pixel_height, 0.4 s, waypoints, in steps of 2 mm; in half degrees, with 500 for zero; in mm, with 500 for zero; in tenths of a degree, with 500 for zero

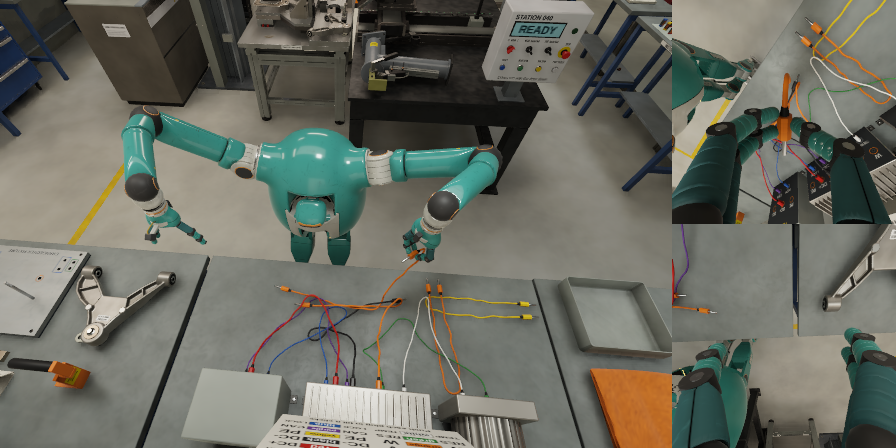R -487 828 560, -1 100 1, -100 -1 8, 126, tips 0 -75 146, 12 74 147, -12 74 147. L 233 827 510, -8 99 6, 52 10 -85, 10, tips 0 15 145, 12 -13 146, -12 -13 146. Base. Camera 1972, 0 80 60, 100 0 0

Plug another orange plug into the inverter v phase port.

R178237573499500500500t500500500i500500500m500500500 L414250573500500500490t500478490i500518492m500517493 B487500501
